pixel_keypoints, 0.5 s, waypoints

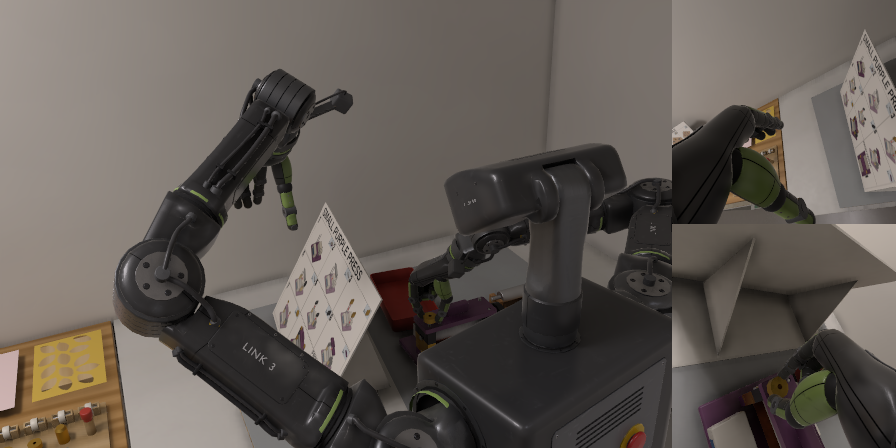R 182 175 1333, 7 89 45, -87 -17 47, 10, tips 15 29 124, 15 63 126, 7 45 63, -10 42 57, -22 41 51. L -98 -21 1050, 8 89 44, 57 33 -75, 96, tips 15 12 123, 21 -106 124, 4 -106 125, -13 -107 122, -28 -104 102. Base. Camera 912, -8 -89 -45

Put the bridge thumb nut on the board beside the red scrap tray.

R592550500596633501587628497t501512496i502488496m500500500r501500500l500500500 L426368500 B500500500
